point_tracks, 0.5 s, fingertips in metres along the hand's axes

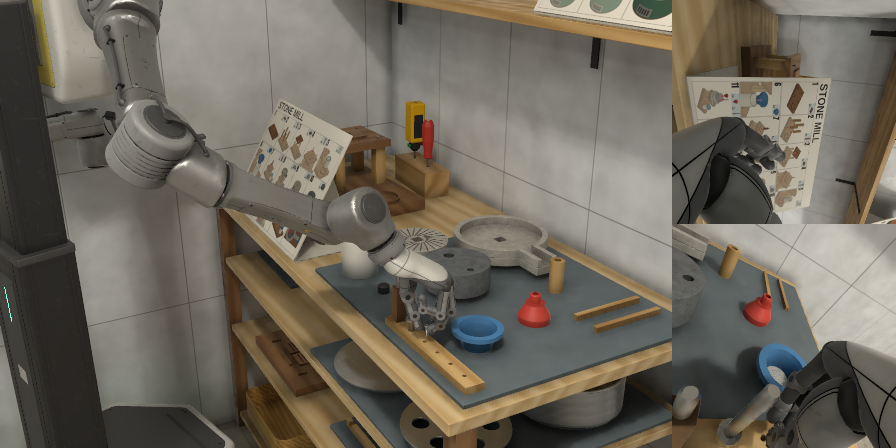R 153 168 1333, 3 93 38, 100 0 -9, 3, tips 17 40 135, 26 59 136, 7 59 135, -11 44 67. L -374 -220 1870, 68 -28 -67, -73 -29 -62, 104, tips 9 10 133, 25 -112 135, 6 -113 135, -11 -113 131. Base. Camera 1520, -3 -93 -37
0: (425.8, 257.5, 1.288)
1: (418.2, 321.7, 1.334)
2: (431.8, 321.9, 1.332)
3 thumb: (0.017, 0.040, 0.135)
4 index: (0.026, 0.059, 0.136)
5 middle: (0.007, 0.059, 0.135)
6 ring: (-0.011, 0.044, 0.067)
10: (151.4, 148.0, 1.951)
11: (155.2, 120.8, 1.832)
12: (199.6, 139.8, 1.908)
13 thumb: (0.009, 0.010, 0.133)
14 index: (0.025, -0.112, 0.135)
15 middle: (0.006, -0.113, 0.135)
16 ring: (-0.011, -0.113, 0.131)
base: (0.000, 0.000, 0.000)

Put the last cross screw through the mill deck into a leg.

0: (458.4, 195.4, 1.280)
1: (450.7, 262.5, 1.325)
2: (462.6, 262.1, 1.325)
3 thumb: (0.017, 0.043, 0.134)
4 index: (0.025, 0.057, 0.135)
5 middle: (0.006, 0.058, 0.135)
6 ring: (-0.011, 0.045, 0.066)
10: (151.0, 148.1, 1.951)
11: (154.8, 120.7, 1.832)
12: (199.2, 139.8, 1.909)
